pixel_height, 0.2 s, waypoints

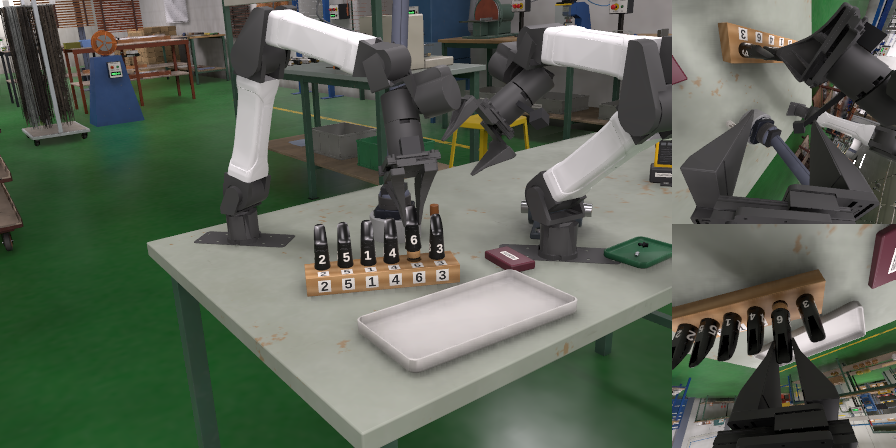R 100 334 971, 7 90 -43, 100 -4 8, 21. L 196 249 1048, -79 61 -10, -62 -79 5, 75. Camera 436, -2 33 95, 100 7 0

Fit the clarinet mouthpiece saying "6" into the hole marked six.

R411221098500500501496 L461152187
